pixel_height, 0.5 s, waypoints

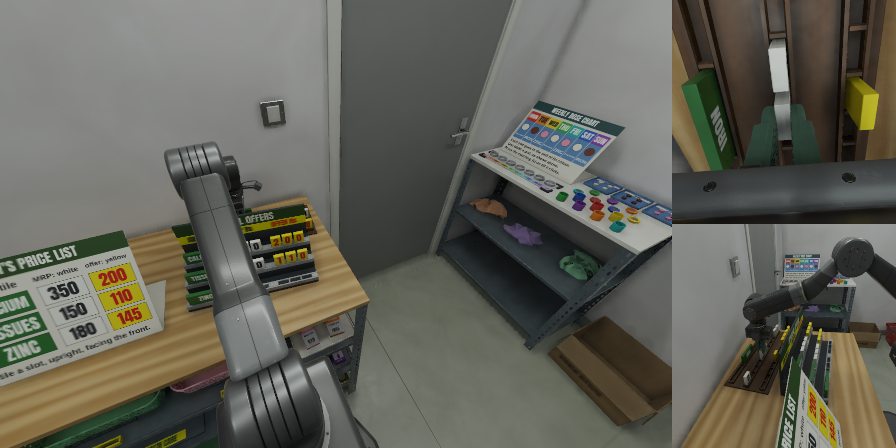R -360 671 781, 0 100 0, 29 0 -96, 11. Base. Camera 733, 0 66 75, 100 0 0

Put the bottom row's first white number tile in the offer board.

R232195199500500500489 B500500500
